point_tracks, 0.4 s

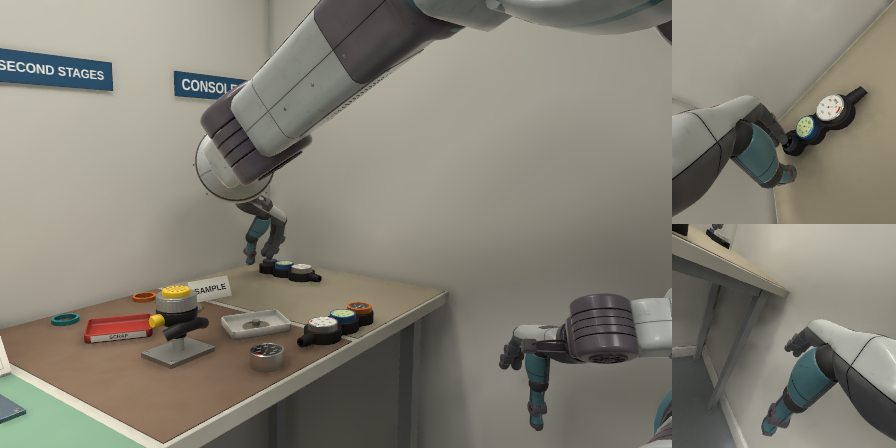R 332 293 955, -9 89 44, -3 -45 89, 119, tips 21 -14 152, 30 130 154, 6 130 155. L -183 74 1310, -24 90 37, -56 18 -81, 43, tips 21 -25 153, 27 -86 153, 6 -91 154. Base. Camera 1184, 1 -99 -16
0: (538.6, 333.3, 0.902)
1: (535.8, 417.5, 0.893)
2: (508.8, 361.1, 1.017)
3: (0.021, -0.014, 0.152)
4: (0.030, 0.130, 0.154)
5: (0.006, 0.130, 0.155)
10: (269.4, 208.7, 1.266)
11: (251.0, 256.4, 1.285)
12: (268.4, 250.6, 1.335)
13: (0.021, -0.025, 0.153)
14: (0.027, -0.086, 0.153)
15: (0.006, -0.091, 0.154)
base: (0.000, 0.000, 0.000)

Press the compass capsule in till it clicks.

0: (535.5, 331.3, 0.907)
1: (532.5, 414.9, 0.898)
2: (506.1, 359.0, 1.022)
10: (269.2, 207.9, 1.270)
11: (248.1, 255.6, 1.280)
12: (267.6, 250.6, 1.337)
14: (0.032, -0.100, 0.157)
